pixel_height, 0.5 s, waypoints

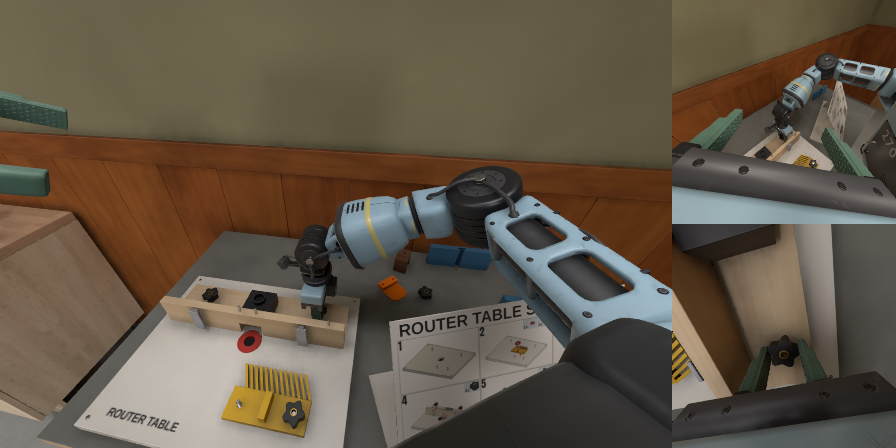R -43 539 390, 0 100 0, 17 0 99, 38. L -263 68 221, 74 40 53, 49 21 -84, 110. Base. Camera 594, 0 57 82, 100 0 0

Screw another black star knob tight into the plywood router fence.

R318309054501635500495 L039142526 B500500500
